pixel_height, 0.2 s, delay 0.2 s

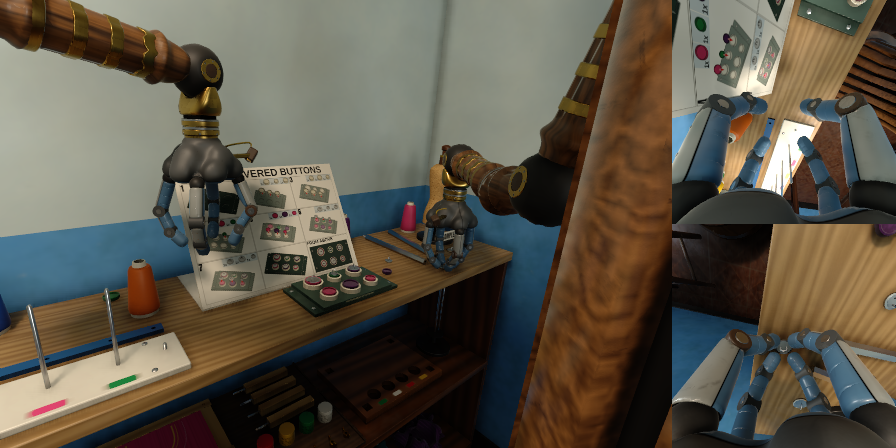R 321 374 911, 0 100 0, -11 0 99, 23, tips 0 -21 179, 22 0 179, 0 22 179, -21 0 179. L -227 222 617, 0 100 0, 99 0 15, 70, tips 0 45 179, 45 0 179, 0 -45 179, -45 0 179. Base. Camera 392, 1 29 96, 100 -4 0

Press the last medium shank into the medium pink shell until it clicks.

R444261019500500500486t500507500i493500500m500494500r506500500 L207236171500500500499t500499500i500500500m500500500r500500500 B500500500
